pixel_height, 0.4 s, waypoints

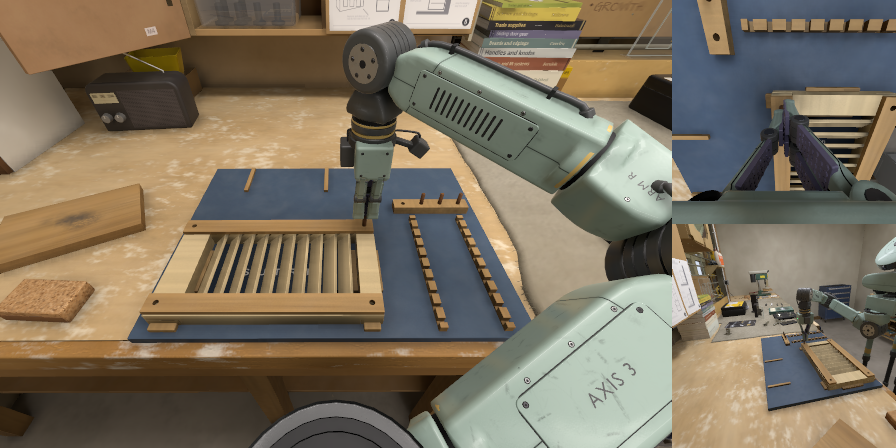R 54 341 391, 0 100 0, 0 0 -100, 0. Base. Head 0 44. Camera 434, 0 69 72, 100 0 0

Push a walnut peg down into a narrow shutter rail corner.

R364218071500500500500 B500500500 E500500
